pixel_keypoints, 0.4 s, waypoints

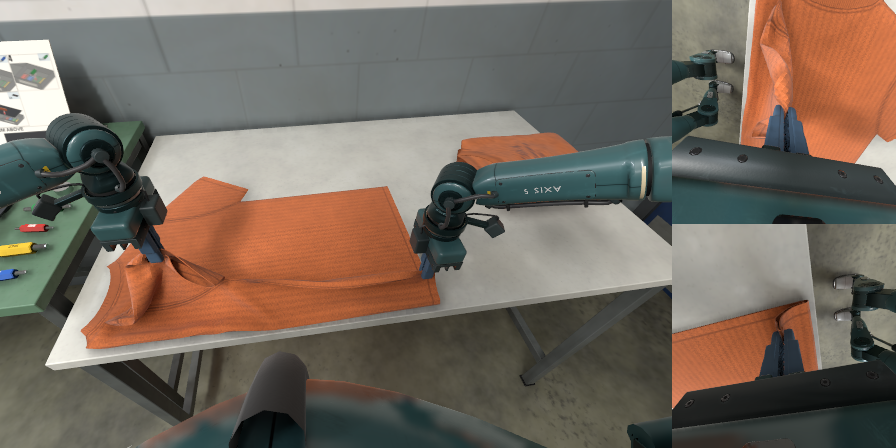R 178 92 618, 0 70 71, 14 71 -69, 3. L -304 49 530, 0 70 71, -14 -71 69, 3. Base. Head -9 46. Camera 1375, 0 -70 -72

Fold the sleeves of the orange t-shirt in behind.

R609518473591575474595585481 L281476469319549471316562477 B518500500 E500501
